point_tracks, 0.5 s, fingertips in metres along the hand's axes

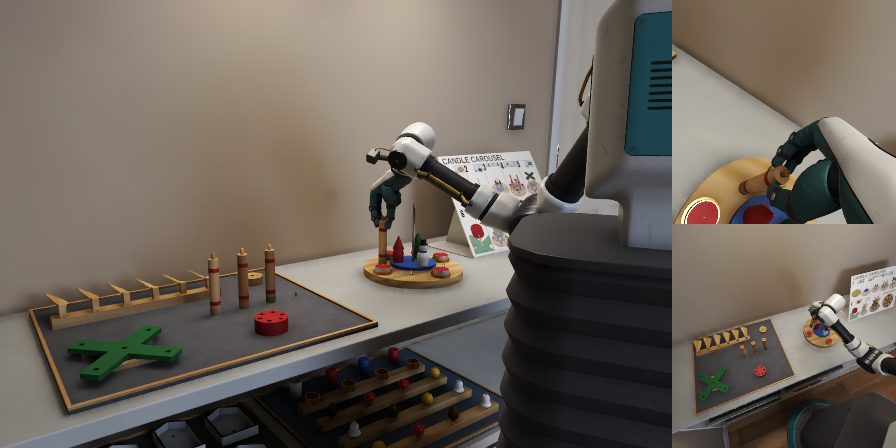R 117 -4 1308, 2 98 20, -48 -17 86, 18, tips 16 31 124, 24 64 126, 6 65 126, -10 40 59, -22 39 53. Base. Camera 1205, 0 -98 -20
0: (383.2, 171.7, 1.284)
1: (387.7, 222.5, 1.291)
2: (379.0, 220.0, 1.324)
3 thumb: (0.016, 0.031, 0.124)
4 index: (0.024, 0.064, 0.126)
5 middle: (0.006, 0.065, 0.126)
6 ring: (-0.010, 0.040, 0.059)
7 little: (-0.022, 0.039, 0.053)
base: (0.000, 0.000, 0.000)

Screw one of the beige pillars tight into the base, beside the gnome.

0: (382.9, 171.7, 1.285)
1: (389.5, 221.2, 1.308)
2: (376.6, 221.4, 1.308)
3 thumb: (0.015, 0.035, 0.124)
4 index: (0.024, 0.056, 0.125)
5 middle: (0.006, 0.059, 0.125)
6 ring: (-0.010, 0.040, 0.066)
7 little: (-0.022, 0.039, 0.059)
